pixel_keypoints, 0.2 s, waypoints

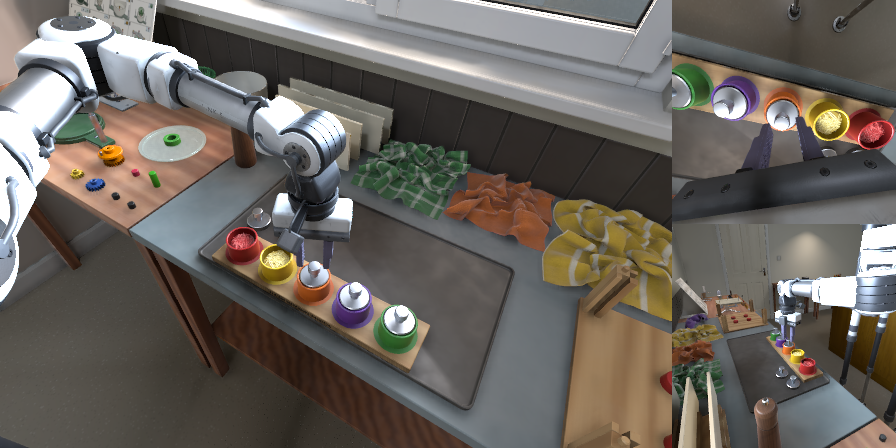R -37 58 597, -4 70 71, -100 -8 2, 33. Base. Camera 568, 4 -70 -72

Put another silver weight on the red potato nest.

R470445510487530509456526509 B500500500
